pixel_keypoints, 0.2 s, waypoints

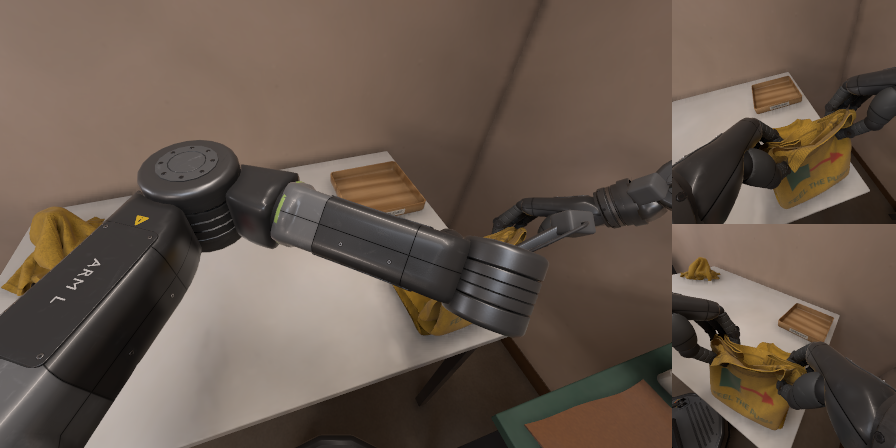R 299 48 493, -37 80 46, -48 -59 64, 4, tips 16 49 121, 21 68 125, 5 68 125, -12 65 121, -27 66 109. L 201 81 461, 44 54 72, 33 65 -69, 5, tips 15 -45 122, 21 -62 125, 4 -67 124, -12 -61 121, -28 -63 110. Base. Head 0 42. Camera 1349, 0 -69 -72

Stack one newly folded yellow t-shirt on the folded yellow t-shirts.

R720451506674544509665534502t501509496i500492498m500497499r500500500l500501500 L609516509624579510617566503t502489495i499510497m500501500r500500500l500500500 B500500500 E499500
